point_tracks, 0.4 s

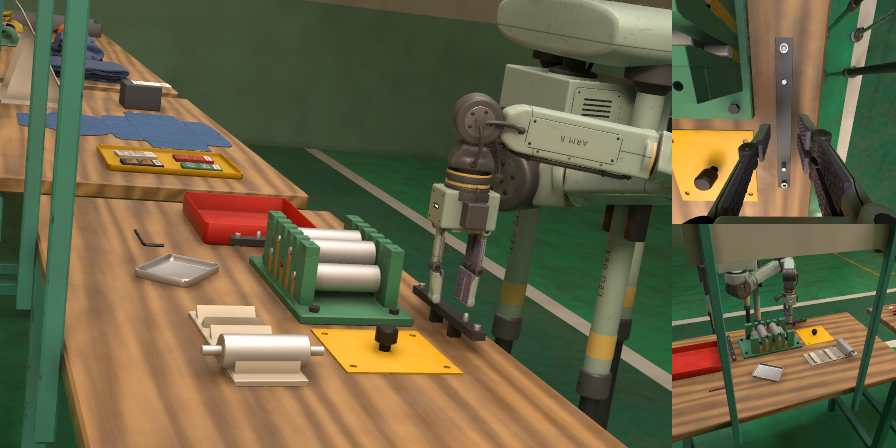R 163 93 1593, -13 97 21, 94 5 33, 34. Base. Camera 474, 13 -97 -22
0: (462.7, 206.7, 1.567)
1: (432.4, 288.1, 1.584)
2: (466.7, 289.4, 1.602)
base: (0.000, 0.000, 0.000)

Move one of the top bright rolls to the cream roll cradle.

0: (461.8, 165.5, 1.561)
1: (426.4, 248.0, 1.572)
2: (471.8, 249.2, 1.600)
